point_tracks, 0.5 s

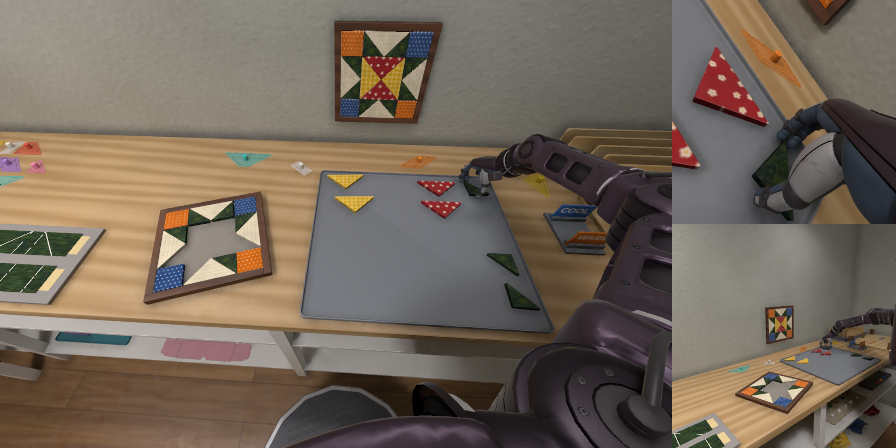R 368 -102 718, 1 62 79, -29 -75 59, 52, tips 13 7 105, 20 72 106, 5 71 105, -8 34 55, -18 33 50. Base. Head -17 52. Camera 519, 0 -62 -78
0: (490.5, 148.6, 0.624)
1: (478.4, 194.7, 0.697)
2: (462.8, 177.0, 0.739)
3: (0.013, 0.007, 0.105)
4: (0.020, 0.072, 0.106)
5: (0.005, 0.071, 0.105)
6: (-0.008, 0.034, 0.055)
7: (-0.018, 0.033, 0.050)
base: (0.000, 0.000, 0.000)
head: (-0.299, 0.900)

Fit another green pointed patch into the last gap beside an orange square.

0: (493.8, 142.9, 0.611)
1: (479.8, 188.9, 0.688)
2: (466.3, 174.0, 0.724)
3: (0.013, 0.012, 0.105)
4: (0.020, 0.065, 0.106)
5: (0.005, 0.065, 0.106)
7: (-0.017, 0.033, 0.050)
